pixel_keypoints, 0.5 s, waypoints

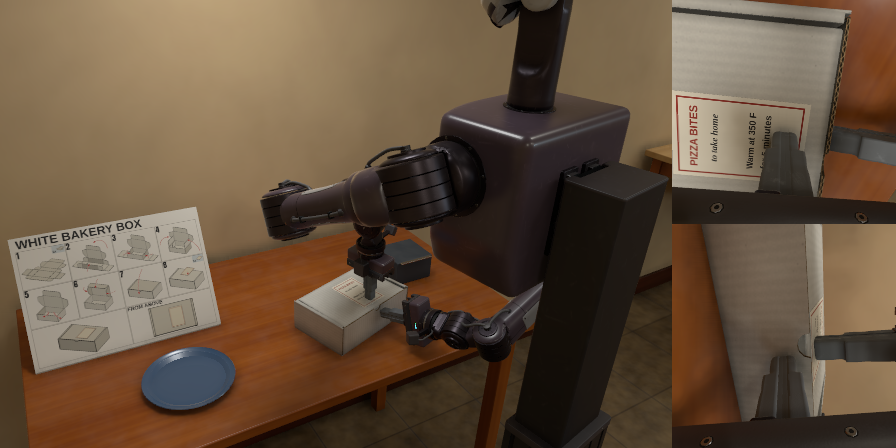R 123 218 1404, -71 -8 70, -17 -95 -27, 0. L 84 173 1422, 2 87 50, 73 33 -59, 0. Base. Camera 876, 2 -90 -44

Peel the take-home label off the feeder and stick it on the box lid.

R597646489557637490555626490 L533535493537599492531594493
